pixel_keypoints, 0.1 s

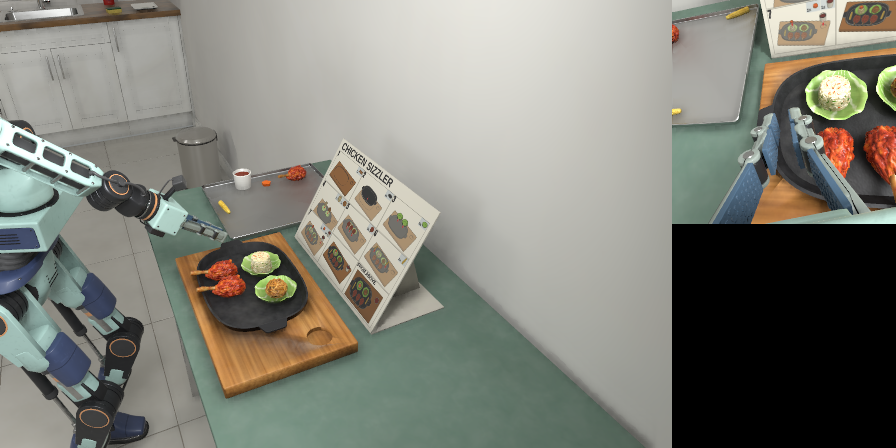R -287 21 1272, 60 31 74, 61 42 -67, 15. Base. Camera 807, -1 -85 -53

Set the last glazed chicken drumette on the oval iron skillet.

R350471535384489533392499534 B500500500
